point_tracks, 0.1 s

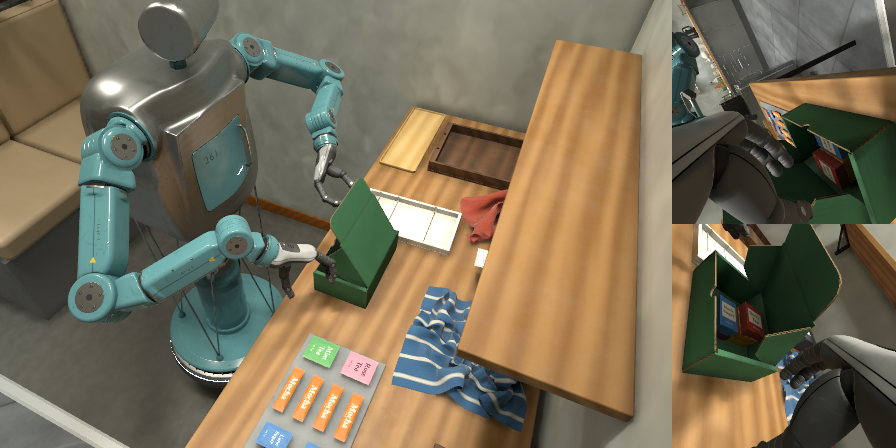R -58 133 1047, 25 80 54, 91 -39 16, 78, tips 15 0 124, 21 93 126, 4 93 125. L 27 -71 1227, 72 69 -11, 66 -63 40, 40, tips 15 -20 124, 21 -74 125, 4 -75 125. Base. Camera 965, 0 -70 -71
0: (292.8, 241.0, 0.982)
1: (288.6, 292.4, 1.039)
2: (329.1, 274.3, 1.054)
3: (0.015, 0.000, 0.124)
4: (0.021, 0.093, 0.126)
5: (0.004, 0.093, 0.125)
10: (312.5, 164.3, 1.240)
11: (353.0, 188.5, 1.239)
12: (337.9, 202.6, 1.215)
13: (0.015, -0.020, 0.124)
14: (0.021, -0.074, 0.125)
15: (0.004, -0.075, 0.125)
base: (0.000, 0.000, 0.000)

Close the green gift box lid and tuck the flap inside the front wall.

0: (314.6, 242.7, 0.954)
1: (301.0, 286.6, 1.031)
2: (344.5, 276.0, 1.038)
3: (0.015, 0.001, 0.124)
4: (0.021, 0.092, 0.125)
10: (315.1, 161.5, 1.245)
11: (354.4, 186.6, 1.231)
12: (337.5, 200.8, 1.216)
13: (0.015, -0.019, 0.124)
